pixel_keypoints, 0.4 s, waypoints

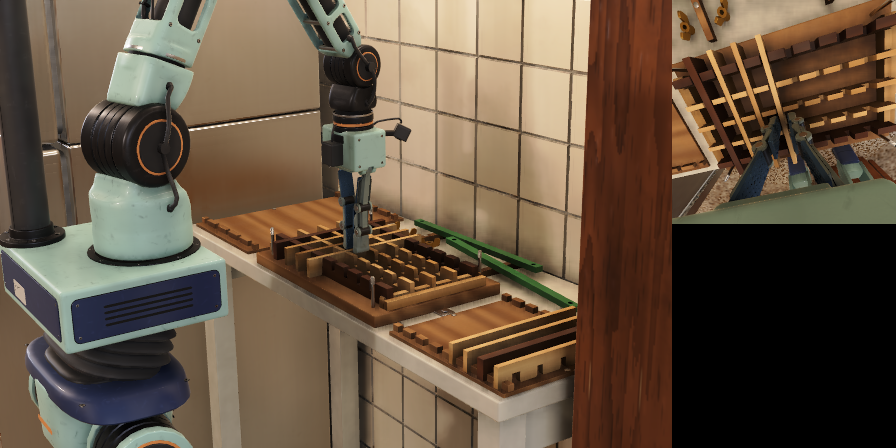R 32 22 1729, 3 95 30, 54 24 -81, 16. Base. Camera 590, -3 -96 -29

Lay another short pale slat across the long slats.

R544395457540505457551512458
